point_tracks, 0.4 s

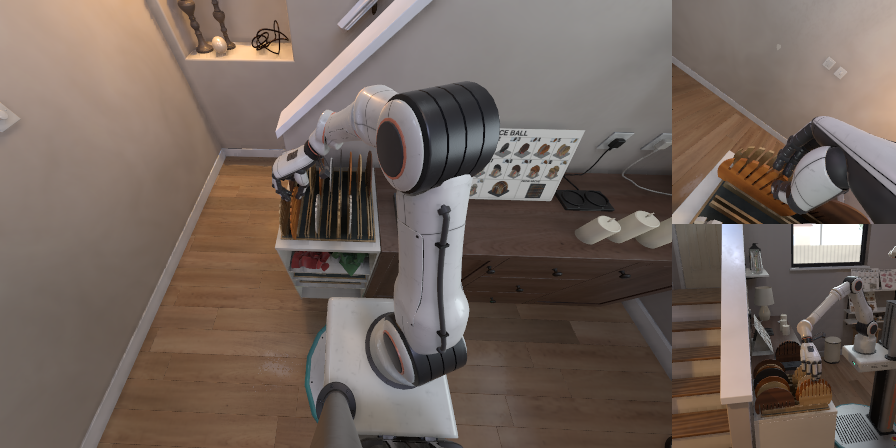R -155 -105 809, -5 54 84, -100 -5 -3, 13, tips 21 49 176, 34 83 178, 9 83 178, -14 57 94, -30 56 85. Base. Camera 811, 0 -54 -84
0: (287.8, 169.3, 0.708)
1: (296.6, 194.2, 0.809)
2: (287.4, 193.7, 0.809)
3: (0.021, 0.049, 0.176)
4: (0.034, 0.083, 0.178)
5: (0.009, 0.083, 0.178)
6: (-0.014, 0.057, 0.094)
7: (-0.030, 0.056, 0.085)
base: (0.000, 0.000, 0.000)

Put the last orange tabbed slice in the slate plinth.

0: (288.1, 171.0, 0.714)
1: (296.9, 195.4, 0.816)
2: (287.6, 194.9, 0.815)
4: (0.034, 0.084, 0.178)
5: (0.009, 0.084, 0.178)
